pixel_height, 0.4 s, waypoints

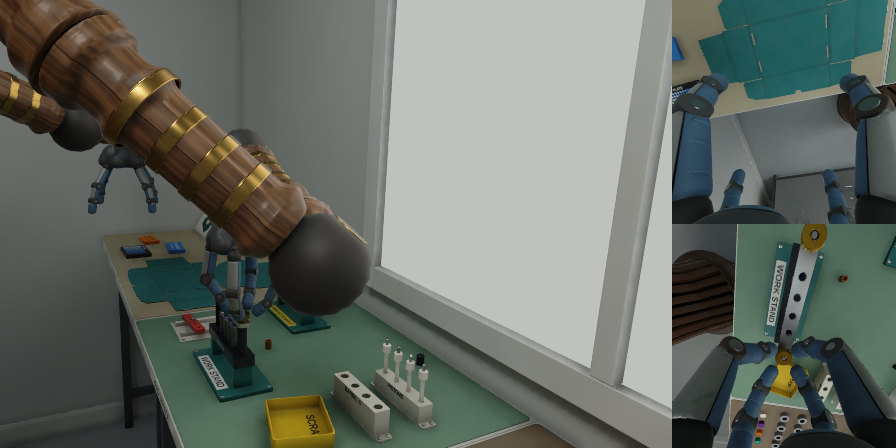R -158 352 919, 0 100 0, 100 0 -9, 33, tips 0 -27 179, 27 1 179, 1 26 179, -26 0 179. L -610 280 1529, 0 100 0, 88 0 -48, 195, tips 0 110 179, 110 0 179, 0 -110 179, -110 0 179. Camera 520, 1 20 98, 100 -4 0

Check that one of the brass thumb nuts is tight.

R235271221500481500501t500499500i500500500r500500500 L124202240500500500500
